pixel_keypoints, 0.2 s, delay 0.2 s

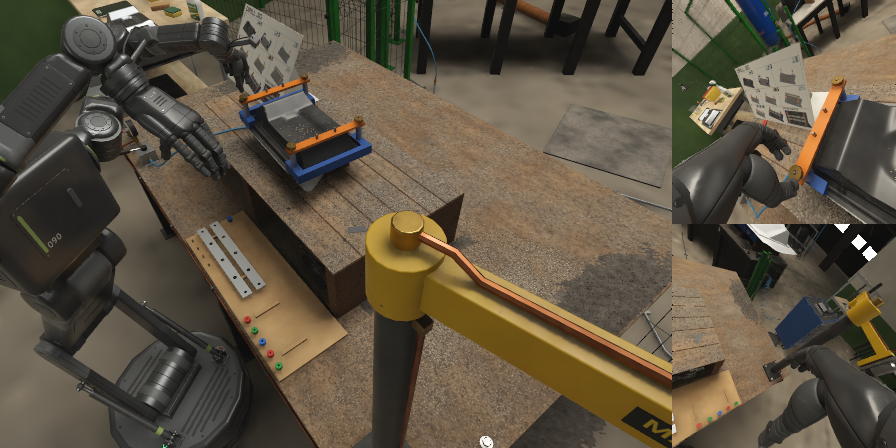R -248 -112 747, 5 69 72, 94 21 -26, 96, tips 15 -12 123, 21 106 124, 4 106 125, -13 107 122, -28 104 102. L -292 -439 1340, 6 69 72, -4 73 -69, 35, tips 15 -22 124, 24 -72 126, 6 -71 125, -10 -40 66, -21 -39 59. Base. Camera 1090, -5 -69 -73

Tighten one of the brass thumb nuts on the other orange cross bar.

R336310501331395500388411501 L398243515405306512408291516t501501501i500500500m500500500r500500500 B500500500
